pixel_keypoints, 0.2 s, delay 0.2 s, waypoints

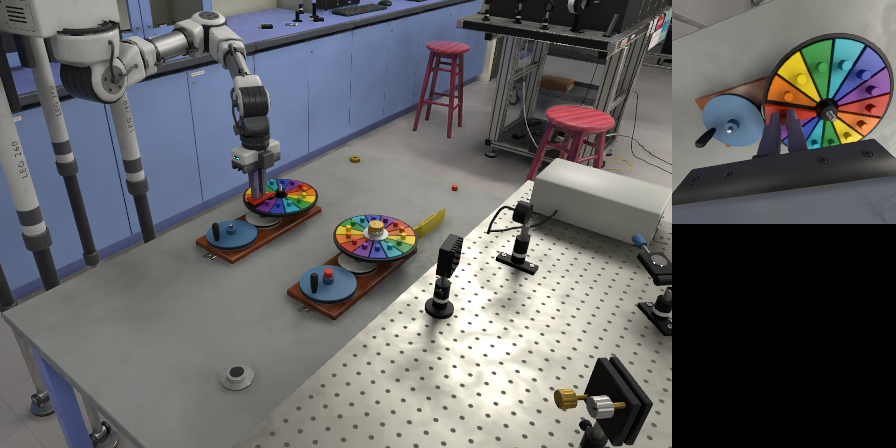R -188 -78 1277, -2 85 52, 67 -38 64, 10. Base. Camera 693, 2 -85 -52

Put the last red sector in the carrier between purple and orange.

R419386503418456504426451501 B500500500
